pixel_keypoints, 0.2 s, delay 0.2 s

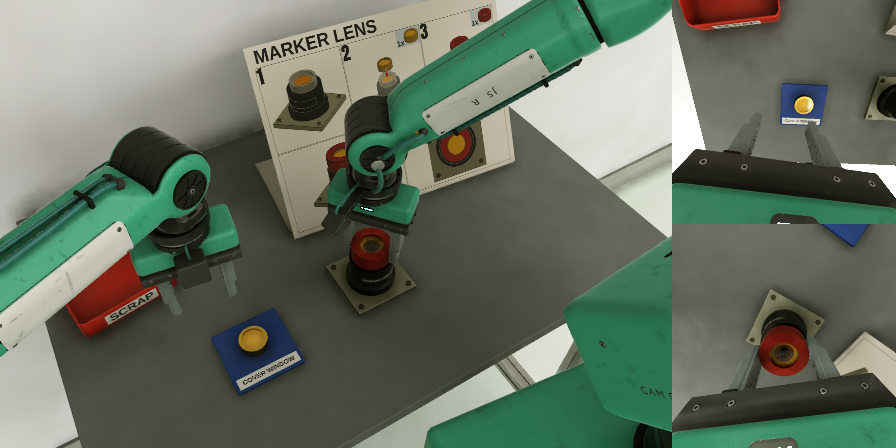R 50 33 862, 2 65 76, -93 -26 25, 57. L -163 85 737, 2 64 76, 93 -30 23, 58. Camera 757, -2 -65 -76

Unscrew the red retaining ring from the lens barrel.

R536445499555521520513543479 L345509500
